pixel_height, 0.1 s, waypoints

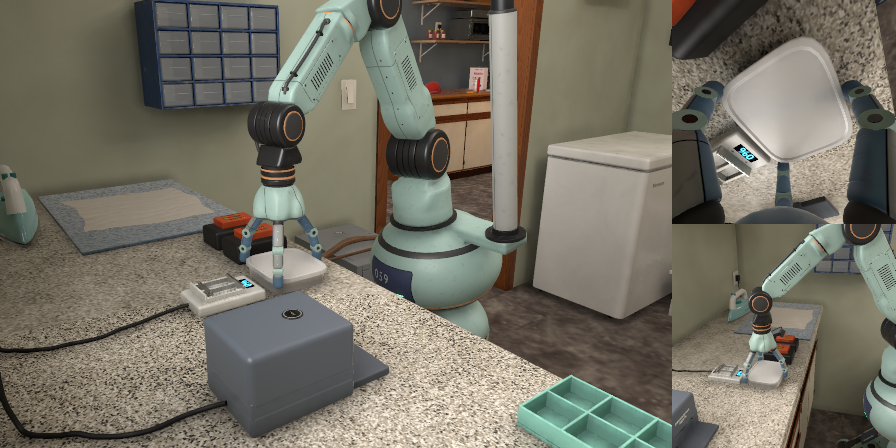R -101 366 924, 0 100 1, 89 1 -45, 140, tips 0 -79 147, 67 37 148, -68 38 147. Camera 399, 0 30 95, 100 0 0

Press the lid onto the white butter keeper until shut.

R280264027499499499483t500525505i469483504m530481505
